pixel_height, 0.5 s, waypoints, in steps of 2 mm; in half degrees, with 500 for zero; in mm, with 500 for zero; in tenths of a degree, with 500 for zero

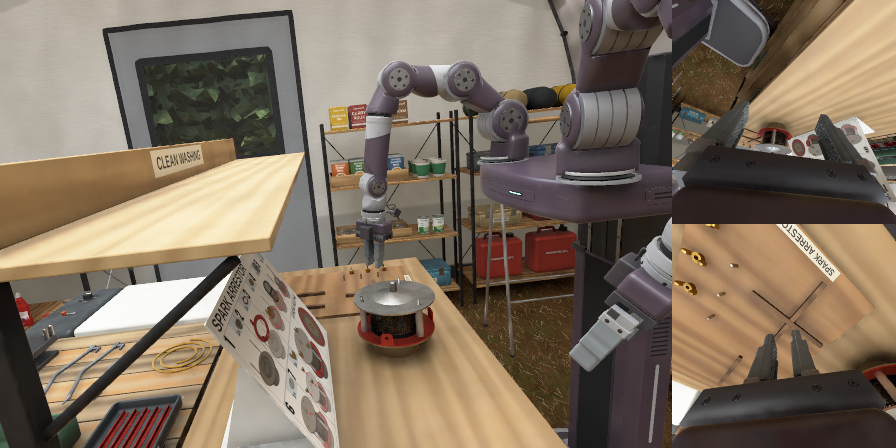R 70 385 1085, -7 100 3, 76 7 -65, 23. L 320 303 465, -26 87 41, -84 1 -54, 94. Base. Camera 1271, -2 23 97, 99 10 0

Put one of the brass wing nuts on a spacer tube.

R366261413499454492500 L605340484 B500500500
